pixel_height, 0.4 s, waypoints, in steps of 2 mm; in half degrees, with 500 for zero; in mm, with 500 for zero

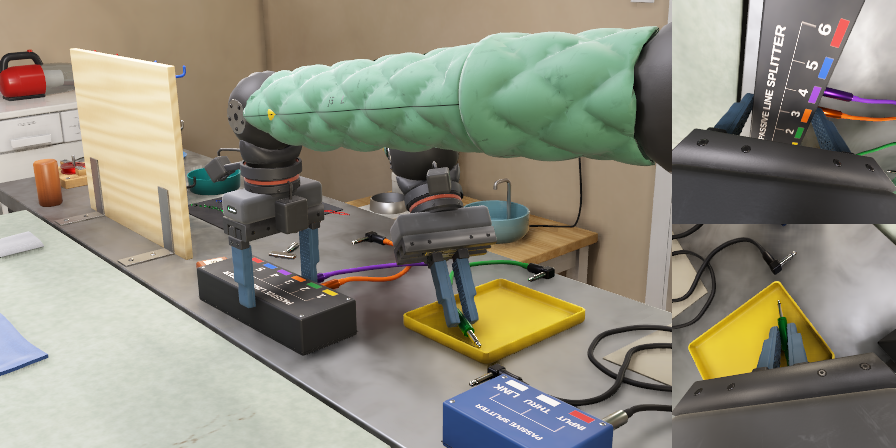R 126 402 884, 15 78 -61, -97 0 -23, 11. L -82 379 934, 0 100 0, 77 0 64, 80. Camera 1286, -1 31 95, 100 4 0

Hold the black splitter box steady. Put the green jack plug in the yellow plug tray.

R460315441500500500515 L278284454500500500490
